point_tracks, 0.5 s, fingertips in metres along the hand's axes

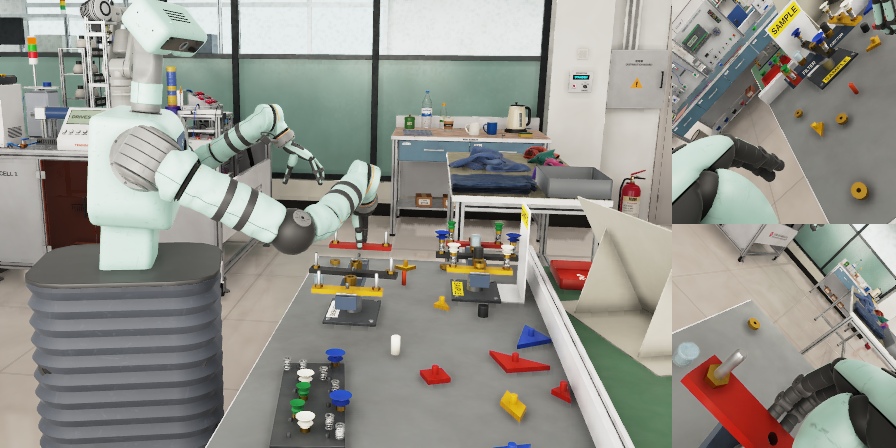R 60 45 1737, -1 97 25, 14 -24 96, 22, tips 12 20 104, 20 55 105, 5 55 105. L -94 -122 2010, -1 97 23, -100 -2 4, 81, tips 13 10 103, 18 -89 104, 3 -90 105. Base. Camera 1382, 1 -97 -23
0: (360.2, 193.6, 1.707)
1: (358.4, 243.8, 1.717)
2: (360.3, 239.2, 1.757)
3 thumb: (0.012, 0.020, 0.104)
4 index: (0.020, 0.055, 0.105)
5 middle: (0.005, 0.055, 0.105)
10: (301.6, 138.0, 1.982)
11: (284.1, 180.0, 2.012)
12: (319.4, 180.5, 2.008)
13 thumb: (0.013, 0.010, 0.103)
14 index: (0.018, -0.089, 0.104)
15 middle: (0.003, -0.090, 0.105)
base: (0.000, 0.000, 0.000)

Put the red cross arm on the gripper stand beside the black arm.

0: (358.1, 196.9, 1.712)
1: (356.8, 246.2, 1.726)
2: (358.4, 243.3, 1.753)
3 thumb: (0.015, 0.045, 0.096)
4 index: (0.018, 0.042, 0.100)
5 middle: (0.004, 0.043, 0.100)
10: (301.6, 138.0, 1.982)
11: (284.1, 180.0, 2.011)
12: (319.4, 180.5, 2.007)
